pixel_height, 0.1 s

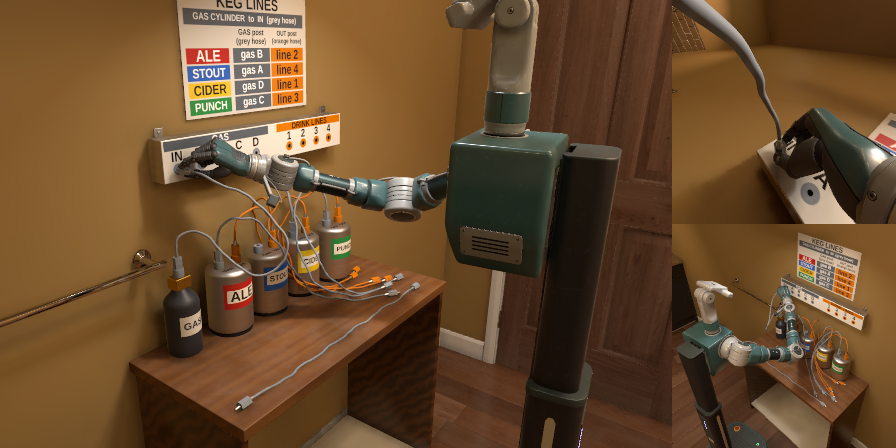R -337 276 1197, -96 28 -2, -22 -81 -55, 3, tips 16 36 123, 15 62 125, 7 46 62, -10 43 55, -22 42 51. Base. Camera 727, 0 32 95, 100 -1 0

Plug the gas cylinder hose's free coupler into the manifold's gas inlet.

R185169449500501500497t505539477i508462478m500499500r499500500l500501499 B500500500
